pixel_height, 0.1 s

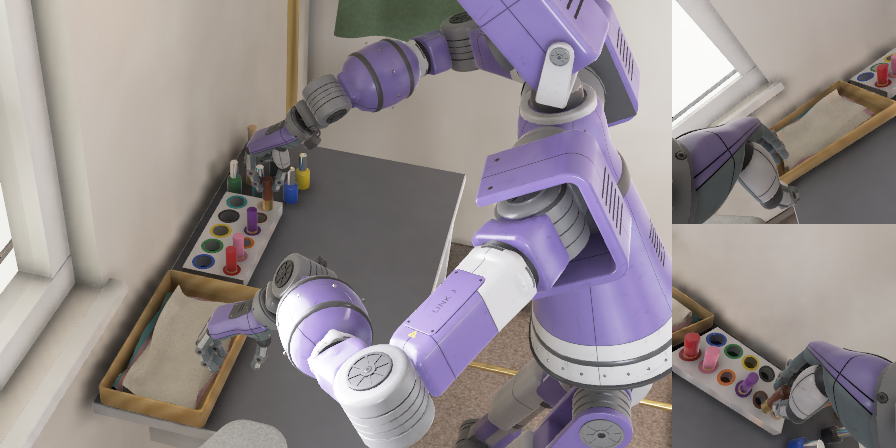R -78 1174 1558, 1 100 0, -97 1 25, 12, tips 15 32 124, 25 59 126, 6 59 125, -10 43 56. L -100 1162 1100, 0 100 1, 97 1 -25, 42, tips 15 -18 124, 21 -75 125, 4 -75 125, -12 -76 122. Base. Camera 1281, 3 63 78, 100 -4 0

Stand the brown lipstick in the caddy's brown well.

R258185105500500501488t502511497i498493498m500497499r500500500 L237357118500500500501t500500501i500500501m500500500r500500500 B500500500
